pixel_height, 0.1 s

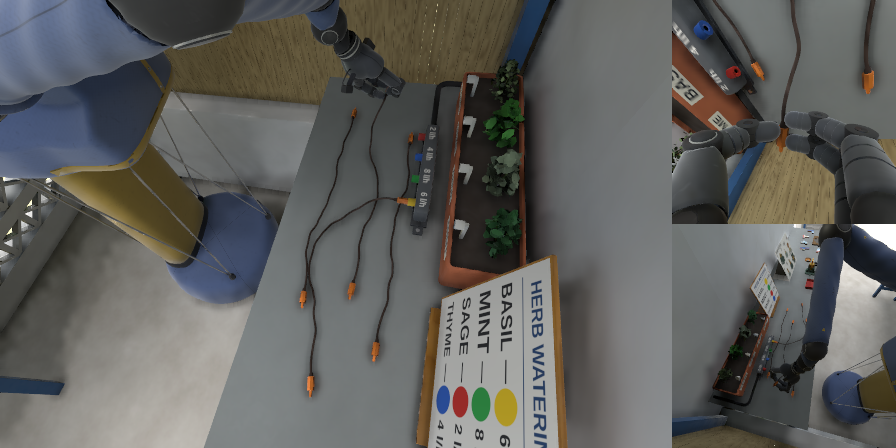R 71 667 747, 49 85 16, -71 29 64, 5, tips 0 -16 159, 15 10 160, -15 13 161. Base. Camera 785, -9 88 47, 99 10 0

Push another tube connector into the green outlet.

R383097132517520487495t500510494i500494496m500491496 B500500500
